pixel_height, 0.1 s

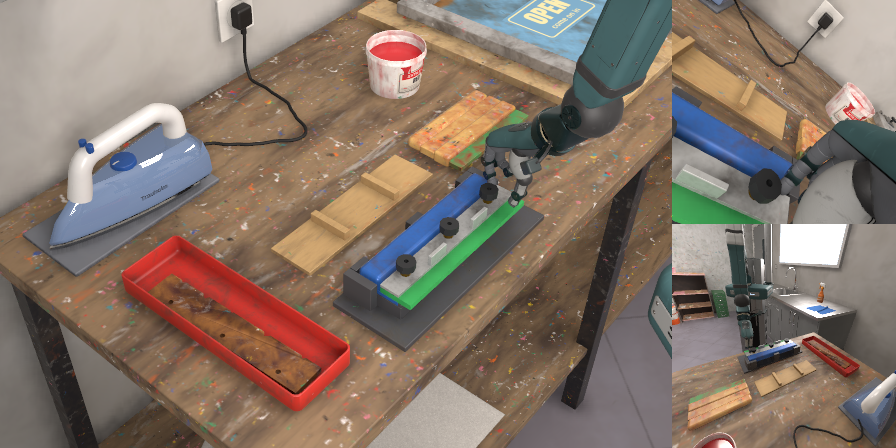R 240 874 1030, 0 100 0, -55 0 84, 19, tips 16 24 125, 15 73 126, 7 43 75. Base. Camera 955, -1 67 74, 100 1 0

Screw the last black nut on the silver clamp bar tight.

R488178081500499499497t500500500i500494499m500500500
